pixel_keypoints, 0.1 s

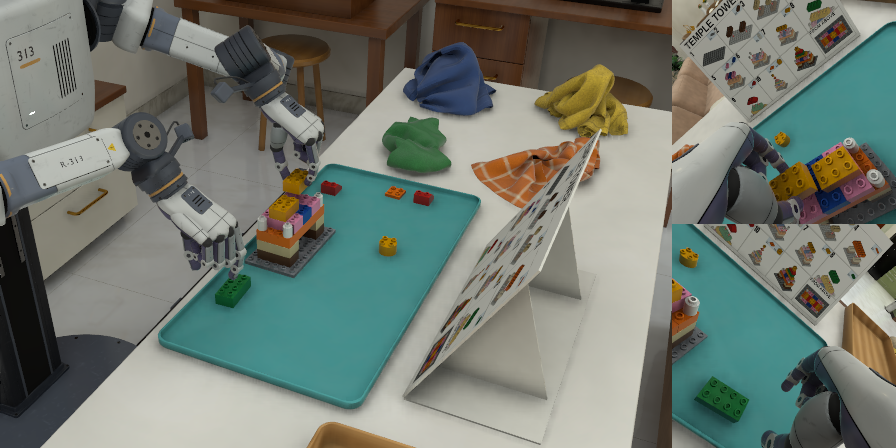R -183 64 1223, -2 85 53, 93 21 -29, 30, tips 15 16 124, 15 78 125, 6 44 74, -10 40 66, -21 39 60. L -65 -82 1380, -1 85 53, -91 -23 34, 15, tips 15 -26 124, 15 -66 125, 6 -45 62, -10 -43 56, -22 -42 51. Camera 800, 2 -85 -53

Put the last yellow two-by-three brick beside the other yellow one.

R374460500365558500392568501t500500500i500500500m500500500r500500500l500500500 L461341505457436503467439506t502478493i503522493m500500500r500500500l501501500
